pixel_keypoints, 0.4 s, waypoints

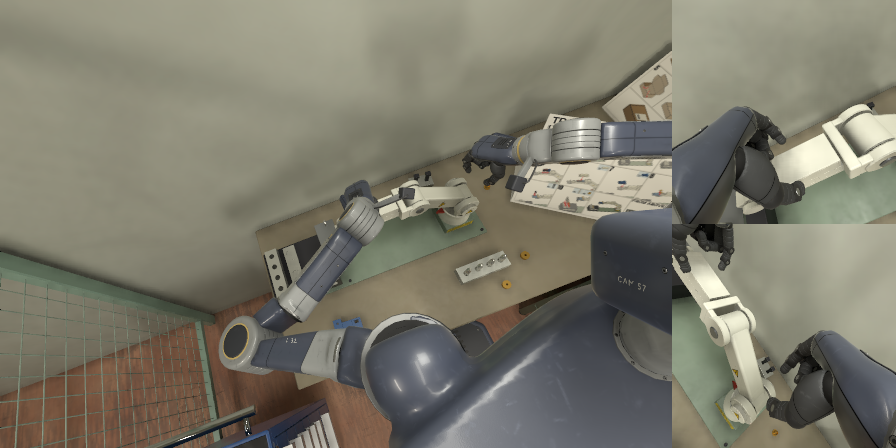R 335 -116 775, 13 39 91, -70 -62 36, 21, tips 15 22 124, 15 72 126, 7 43 74, -10 40 66, -22 39 60. L 93 -45 837, 35 29 89, 34 85 -41, 35, tips 16 -12 124, 15 -81 126, 7 -44 74, -10 -40 65, -21 -39 59. Base. Camera 1065, -13 -39 -91

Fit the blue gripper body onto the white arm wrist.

R656379500647432502634419499t500500500i500500500m500500499r500500500l500500500 L522444495540487494530456497t499503500i501495500m499499508r500500501l500500501 B500500500
